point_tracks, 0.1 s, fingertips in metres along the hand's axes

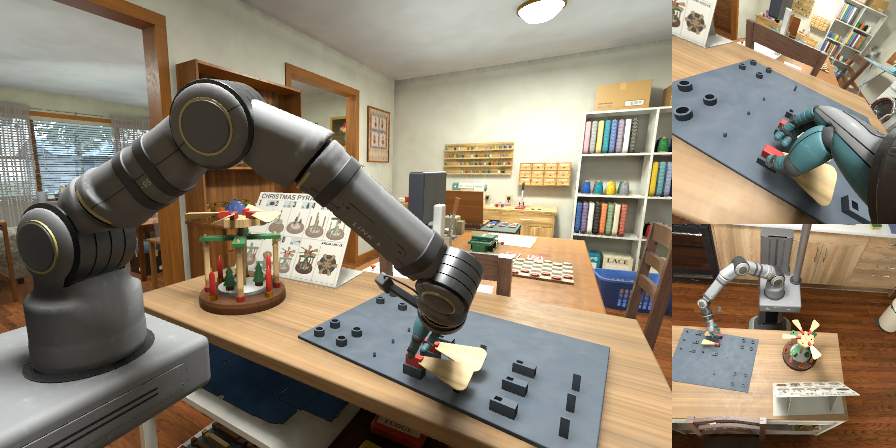R 135 207 570, -31 85 41, 65 -13 75, 22, tips 13 22 104, 20 56 106, 6 57 106. Base. Camera 1190, 0 -99 -16
0: (449.0, 291.9, 0.520)
1: (410.3, 352.8, 0.554)
2: (422.3, 342.8, 0.586)
3 thumb: (0.013, 0.022, 0.104)
4 index: (0.020, 0.056, 0.106)
5 middle: (0.006, 0.057, 0.106)
base: (0.000, 0.000, 0.000)

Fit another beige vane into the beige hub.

0: (448.5, 301.6, 0.522)
1: (410.1, 361.8, 0.556)
2: (422.1, 351.3, 0.587)
